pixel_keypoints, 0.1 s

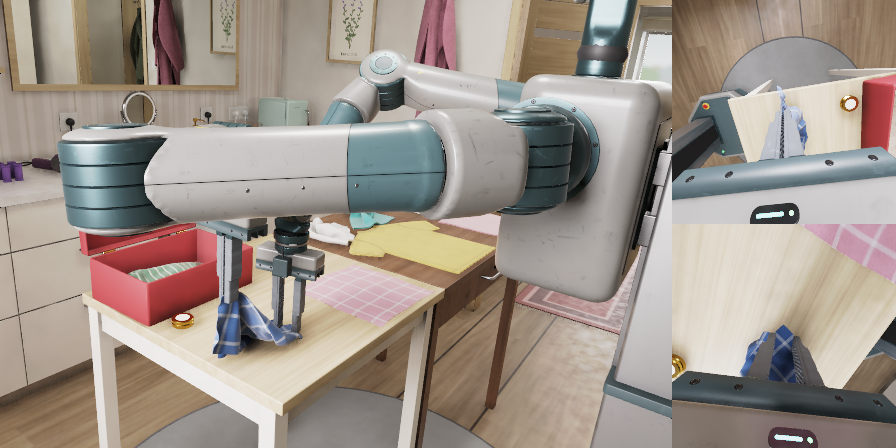R -100 206 1071, -7 95 29, 93 17 -33, 30. L -186 121 908, -8 95 30, -80 -24 55, 2. Base. Camera 534, 7 -95 -30

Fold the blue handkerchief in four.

R453570501442647500460655502 L394505500387598502398606499 B500500500
